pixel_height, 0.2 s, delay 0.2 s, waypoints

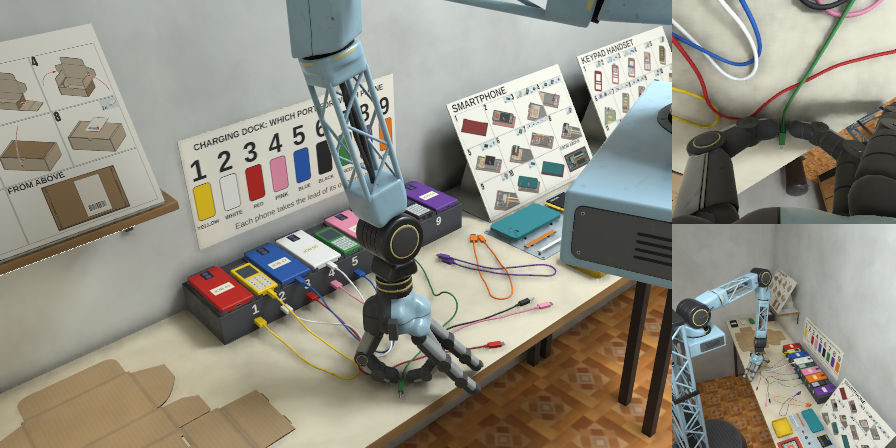R 52 818 908, 4 99 -11, 98 -6 -17, 11, tips 0 -18 158, 30 125 157, 0 16 160, -30 119 162. Base. Camera 822, -4 48 88, 100 8 0

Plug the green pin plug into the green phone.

R402379002500500502499t500499500i500500500m500500500r500504496 B500500500
